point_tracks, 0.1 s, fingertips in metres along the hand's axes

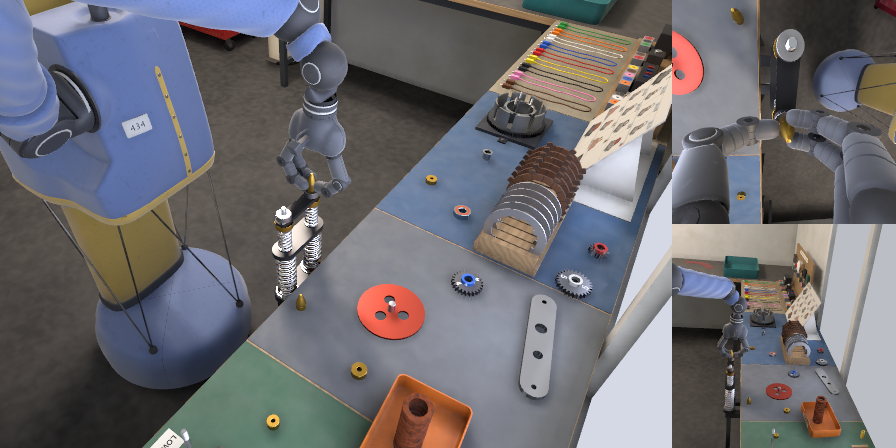R -47 -74 997, -10 70 71, -82 -46 34, 6, tips 0 -16 158, 15 12 159, -15 13 160. Base. Camera 782, 3 -73 -68
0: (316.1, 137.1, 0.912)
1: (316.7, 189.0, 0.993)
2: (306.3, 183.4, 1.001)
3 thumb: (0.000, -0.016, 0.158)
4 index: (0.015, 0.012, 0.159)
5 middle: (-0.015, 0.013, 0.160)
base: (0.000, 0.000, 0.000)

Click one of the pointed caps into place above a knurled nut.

0: (315.9, 136.7, 0.912)
1: (317.2, 189.2, 0.992)
2: (305.2, 182.6, 1.002)
3 thumb: (0.000, -0.019, 0.158)
4 index: (0.015, 0.015, 0.159)
5 middle: (-0.015, 0.016, 0.160)
